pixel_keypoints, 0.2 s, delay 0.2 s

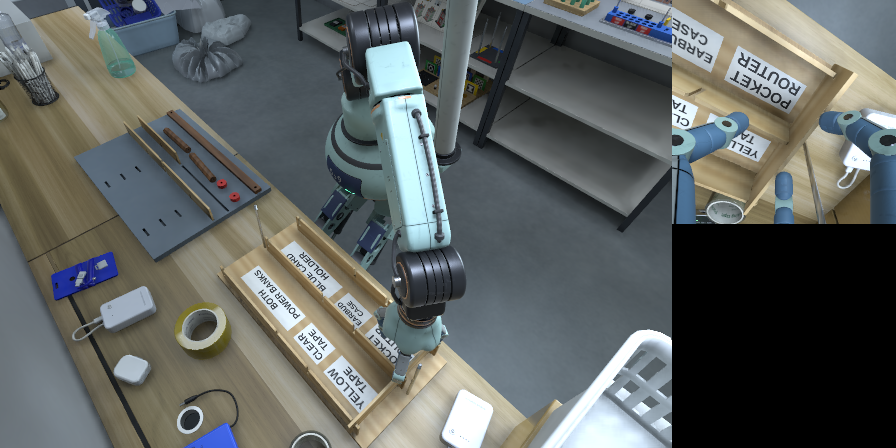R 122 225 718, 0 63 78, 67 58 -47, 71, tips 0 -43 147, 38 22 147, -38 22 147. Base. Camera 810, 0 -63 -78

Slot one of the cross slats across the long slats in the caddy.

R575644509549662506584713510t500500500i500500500m500500499 B500500500
